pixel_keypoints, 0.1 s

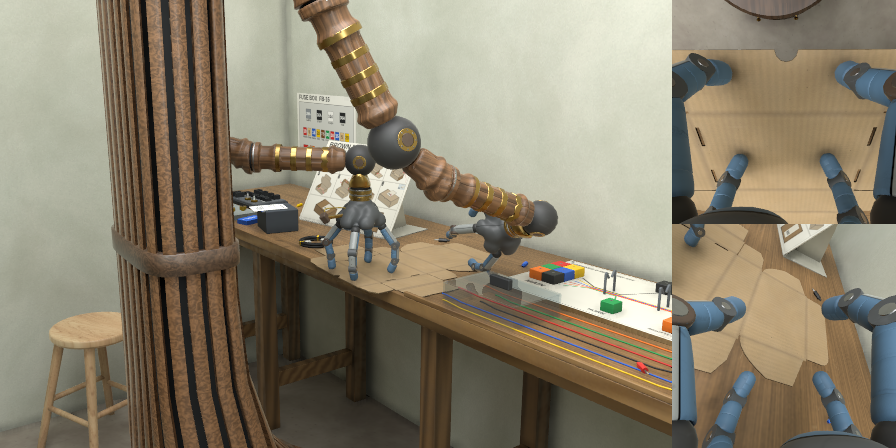R 361 35 1961, -36 17 92, 93 11 34, 110, tips 0 -65 179, 64 0 179, 0 64 179, -64 0 179. L 68 110 2004, 2 97 23, -96 -5 26, 140, tips 0 80 179, 81 0 179, 0 -80 179, -79 0 179. Base. Camera 594, -1 -97 -23

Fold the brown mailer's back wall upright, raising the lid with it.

R661507500613514499658522501t500500500i500500500m500500500r500500500 L522497504492559504553564505t500500500i498501500m500500500r500500501 B500500500
